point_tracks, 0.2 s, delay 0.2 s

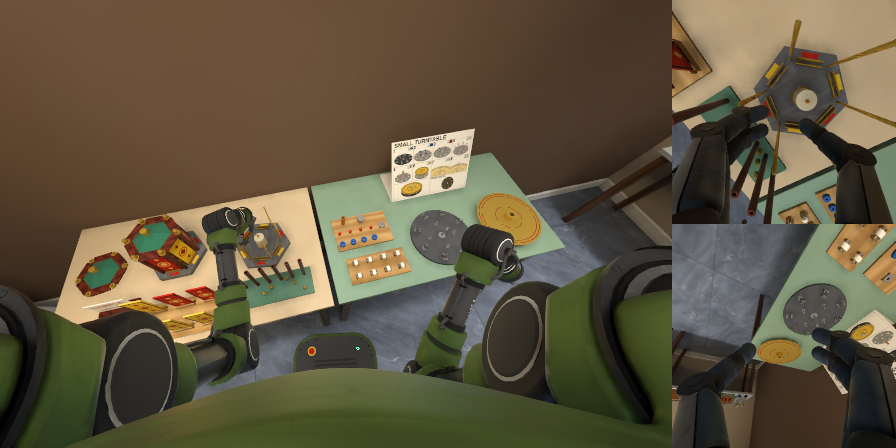R 437 123 694, 28 17 94, -75 -58 33, 61, tips 0 -40 145, 12 38 147, -12 38 147. L -344 40 920, -16 45 88, 36 -80 48, 32, tips 0 25 145, 12 -25 146, -12 -24 146. Base. Head -3 60. Camera 1823, 0 -50 -87
0: (499.8, 264.5, 0.581)
1: (498.0, 273.9, 0.681)
2: (471.4, 256.3, 0.707)
3: (0.000, -0.040, 0.145)
4: (0.012, 0.038, 0.147)
5: (-0.012, 0.038, 0.147)
10: (240.3, 218.9, 0.815)
11: (249.9, 228.0, 0.933)
12: (242.6, 239.0, 0.908)
13: (0.000, 0.025, 0.145)
14: (0.012, -0.025, 0.146)
15: (-0.012, -0.024, 0.146)
base: (0.000, 0.000, 0.000)
head: (-0.054, 1.049)

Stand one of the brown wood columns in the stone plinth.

0: (499.8, 264.6, 0.580)
1: (498.1, 274.0, 0.680)
2: (471.4, 256.3, 0.707)
4: (0.012, 0.039, 0.147)
5: (-0.012, 0.039, 0.147)
10: (218.2, 242.8, 0.740)
11: (234.6, 253.0, 0.853)
12: (226.3, 262.9, 0.832)
13: (0.000, 0.023, 0.145)
14: (0.012, -0.023, 0.146)
15: (-0.012, -0.023, 0.146)
